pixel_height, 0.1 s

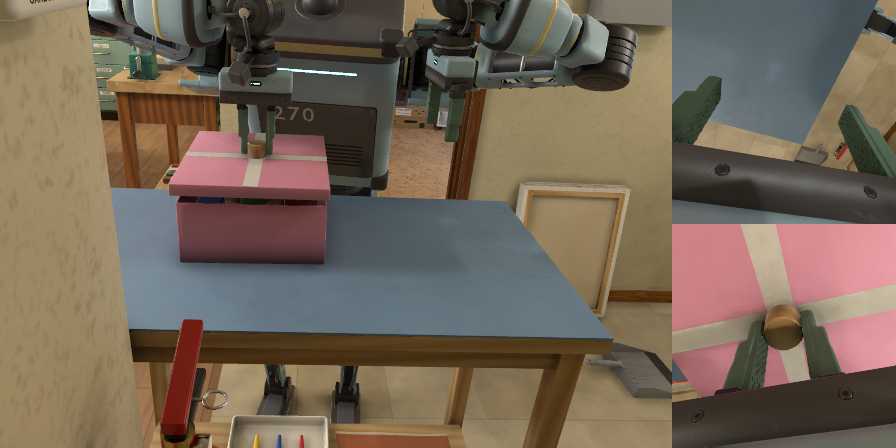R -115 285 881, 0 100 1, -100 0 -6, 29. L 198 252 947, 1 100 0, -14 0 99, 101. Base. Camera 434, 2 43 90, 100 -5 0

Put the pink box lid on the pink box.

R256147145500499500471 L440124182 B500500500
